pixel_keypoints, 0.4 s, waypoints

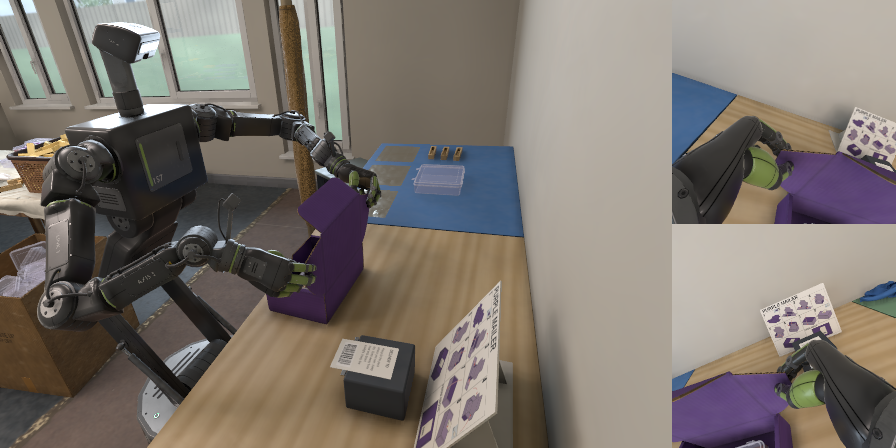R -59 96 853, 66 18 73, 66 31 -68, 0, tips 15 41 124, 24 52 125, 6 56 125, -10 40 64, -21 39 58. L 84 -59 1125, 8 87 -49, -100 9 -1, 0, tips 15 -38 123, 23 -49 124, 7 -53 124, -10 -40 64, -21 -39 57. Base. Camera 658, -8 -88 -46

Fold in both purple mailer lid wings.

R417554526465564509470570507t505532482i496482492m499485493r500500495l501500496 L515418504523469502529467505t504471486i496512494m498515491r500500495l501499497 B500500500
